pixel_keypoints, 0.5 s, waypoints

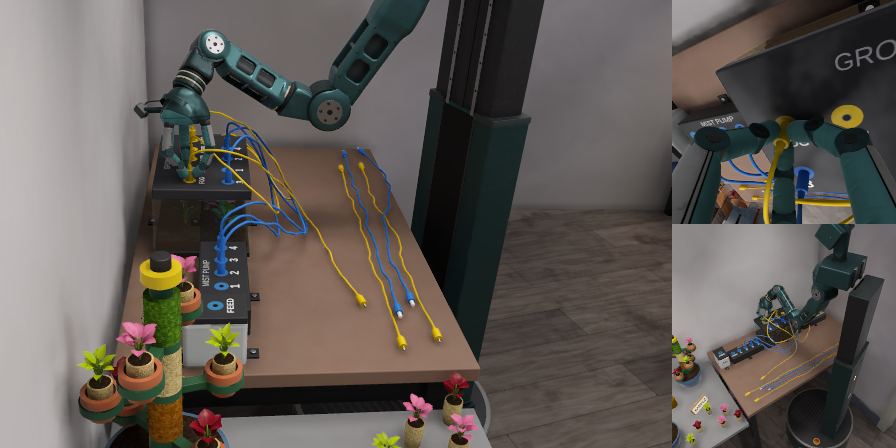R -287 -104 1433, 4 98 21, 66 -18 73, 8, tips 0 -13 151, 10 6 150, -10 6 150. Base. Camera 1529, 8 -89 -45

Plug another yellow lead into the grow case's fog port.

R349327500343421493364416506t500489501i510506502m489506502 B500500500
